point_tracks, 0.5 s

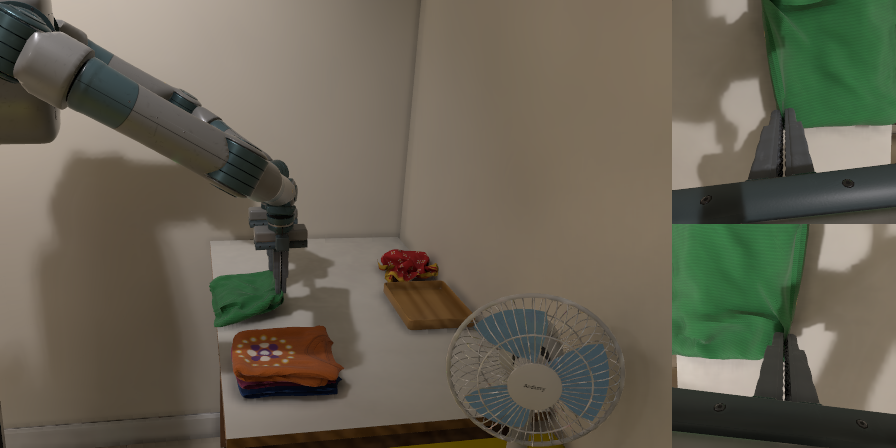R -142 163 1658, -3 93 37, 98 -5 20, 3. L -172 116 1794, -1 96 27, -98 5 -21, 4. Base. Camera 1539, 5 -95 -32
0: (279.6, 243.7, 1.613)
1: (275.1, 286.9, 1.655)
2: (284.2, 286.2, 1.660)
10: (272.2, 223.0, 1.762)
11: (268.6, 264.9, 1.791)
12: (277.2, 264.4, 1.796)
base: (0.000, 0.000, 0.000)

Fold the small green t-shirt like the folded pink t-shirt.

0: (289.6, 257.7, 1.630)
1: (283.8, 300.0, 1.671)
2: (291.5, 299.7, 1.676)
10: (281.1, 235.9, 1.778)
11: (276.4, 277.0, 1.807)
12: (284.0, 276.8, 1.812)
